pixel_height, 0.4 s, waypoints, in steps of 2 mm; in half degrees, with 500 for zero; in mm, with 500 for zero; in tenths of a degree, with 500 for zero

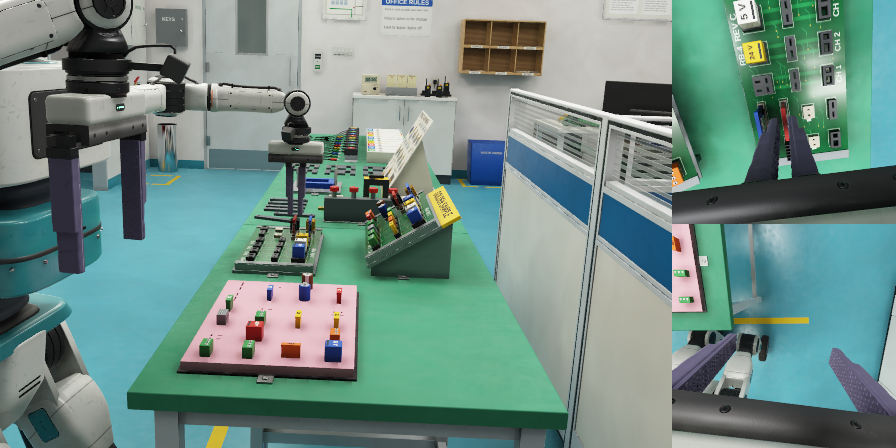R -250 219 774, 0 100 0, -19 0 -98, 128. L -87 386 1719, 0 100 0, -100 0 4, 13. Base. Camera 1280, 1 24 97, 100 -3 0

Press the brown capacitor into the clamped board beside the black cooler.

R104243530 L299221451500500500524 B500500500
